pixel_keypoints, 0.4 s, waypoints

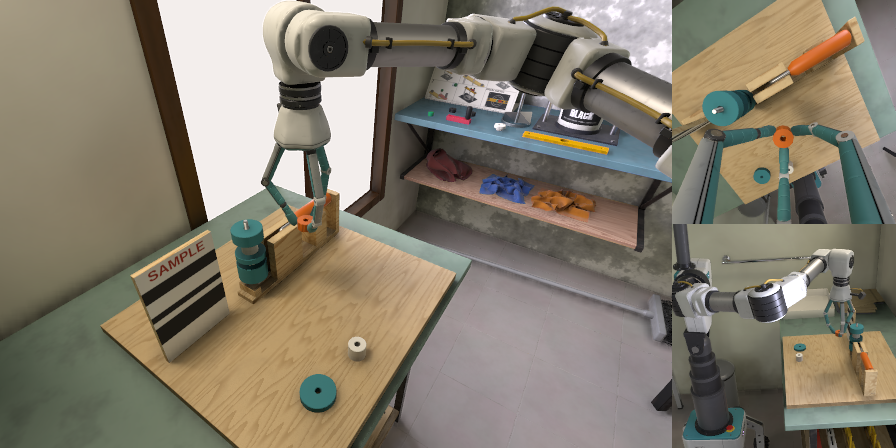R -51 -6 647, 0 82 57, 100 5 -6, 26, tips 0 -20 198, 16 9 199, -17 10 198. Base. Camera 554, 1 -82 -57

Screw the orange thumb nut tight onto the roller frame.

R410377452410477455429477462t500510497i485490494m515491495 B500500500
